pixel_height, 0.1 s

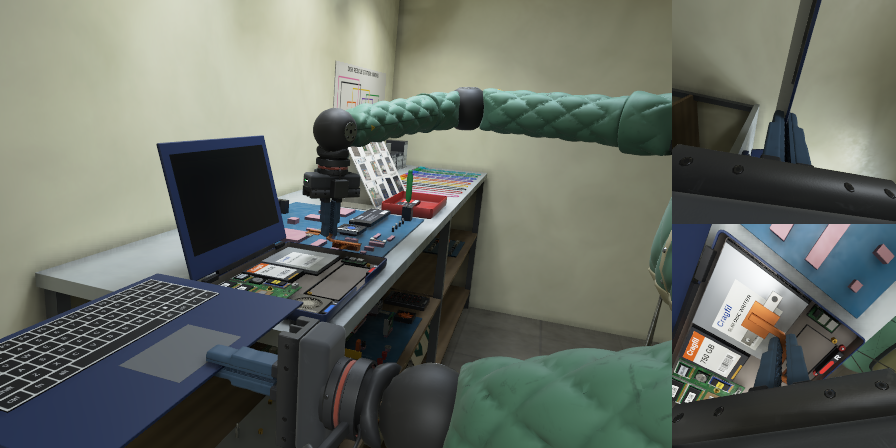R 0 263 1038, 0 100 0, 89 0 45, 7. L -98 254 456, -93 0 37, 0 -100 0, 3. Base. Camera 343, 1 23 97, 100 -6 0

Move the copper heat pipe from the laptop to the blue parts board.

R338222082500500499493 L221359090501500501497 B500500500
